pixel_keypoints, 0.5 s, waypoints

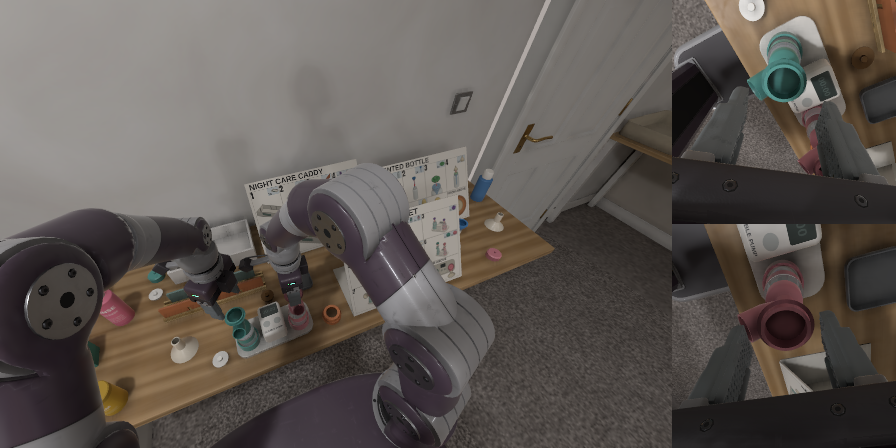R -114 172 689, -1 69 73, -33 -69 65, 58. L -256 178 611, 0 70 71, 23 -69 68, 58. Base. Camera 811, 0 -70 -71

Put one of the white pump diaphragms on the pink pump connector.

R447538442 L372569500398592500380637500 B500500500
